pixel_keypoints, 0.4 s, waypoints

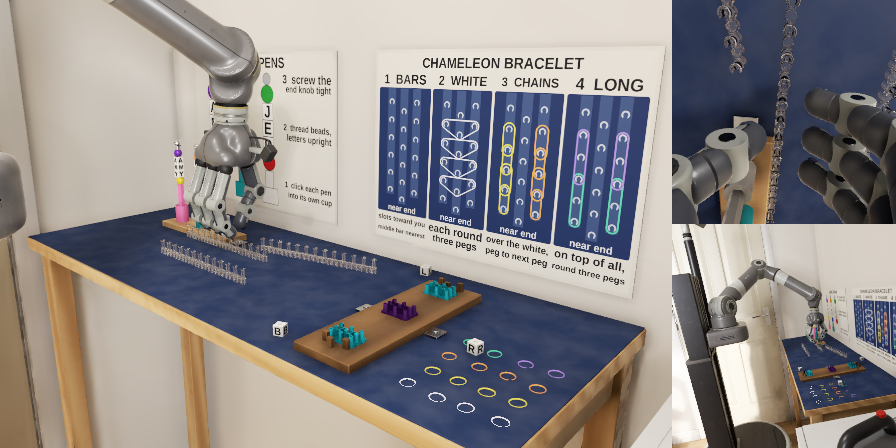R -190 -8 1090, -7 95 31, -65 19 -74, 25, tips 0 -25 176, 30 23 178, 0 23 178, -30 23 178. Base. Camera 336, 0 -97 -26

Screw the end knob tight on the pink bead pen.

R394396503404490504382498502t500500500i500500500m500500500r500500500 B500500500
